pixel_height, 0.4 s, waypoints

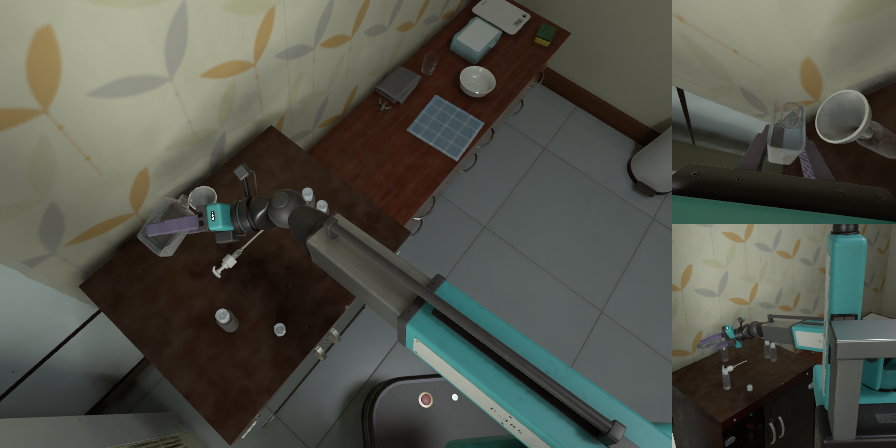R -303 767 325, -94 33 -5, 29 89 36, 46. Camera 896, 6 91 41, 100 -6 0

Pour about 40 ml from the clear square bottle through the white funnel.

R162223145484500513495
